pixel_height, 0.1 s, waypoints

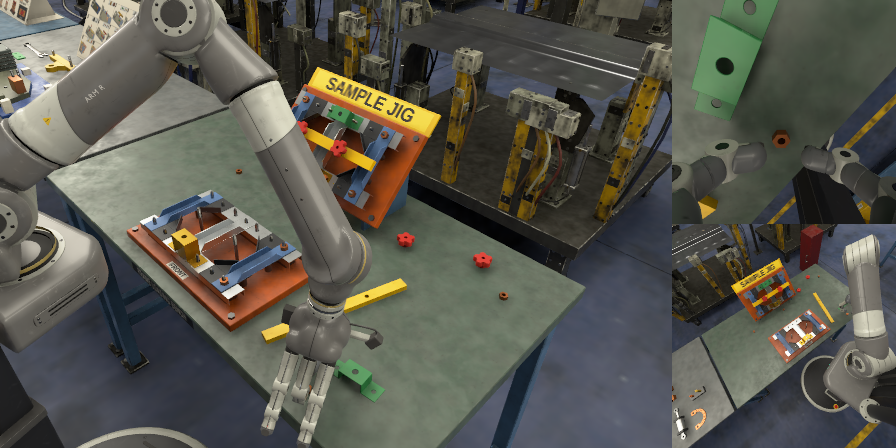R -42 784 582, -18 98 -7, -25 -11 -96, 30, tips 0 -28 158, 30 125 157, 0 26 160, -30 122 160. Base. Camera 812, 1 60 80, 100 -1 0

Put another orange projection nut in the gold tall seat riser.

R305385014501499500499t500500500i500499500m500500499r500503497 B500500500
